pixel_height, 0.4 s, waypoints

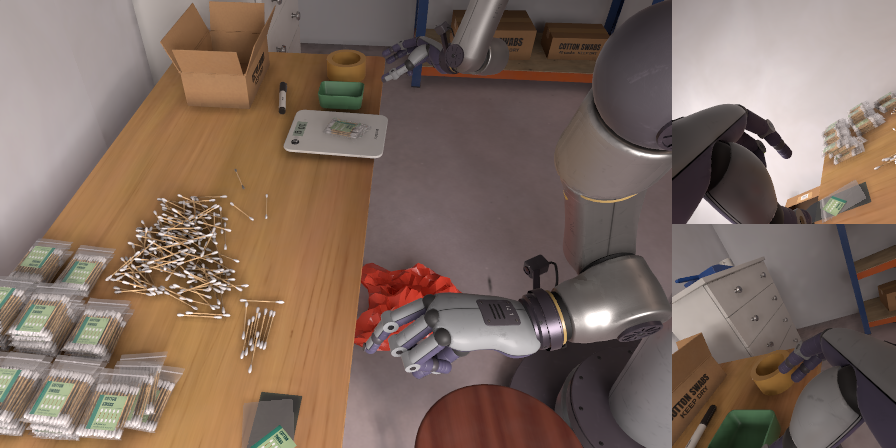R 117 589 1182, -87 48 11, 12 -1 99, 89, tips 16 -1 137, 27 104 138, 5 104 138, -11 30 88. L 67 540 350, -64 76 -8, 76 64 9, 33, tips 17 -14 137, 26 -89 138, 5 -37 99, -11 -31 88. Camera 695, -1 68 73, 100 1 0

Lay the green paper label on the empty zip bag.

done
